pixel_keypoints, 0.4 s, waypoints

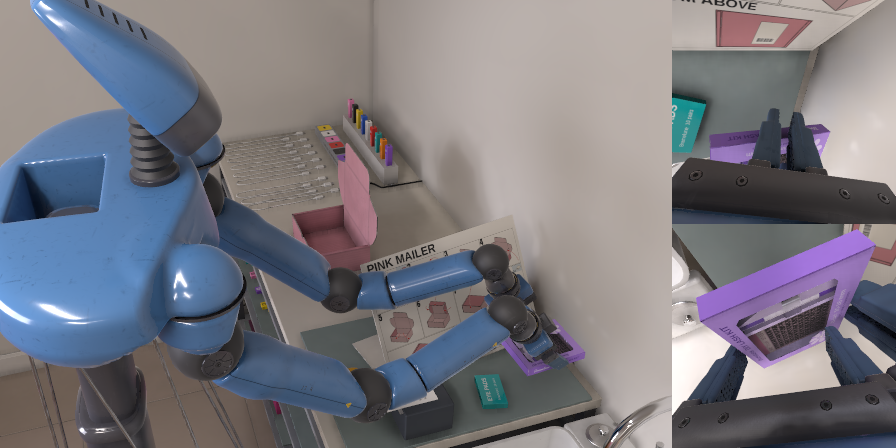R 455 258 1598, 56 37 74, -33 -71 62, 87. L 421 223 1678, 46 65 61, 82 -57 -1, 13. Base. Camera 1238, -2 -84 -54

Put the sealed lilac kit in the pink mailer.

R659626479701672477678615476 L643570477675609473663622475 B500500500
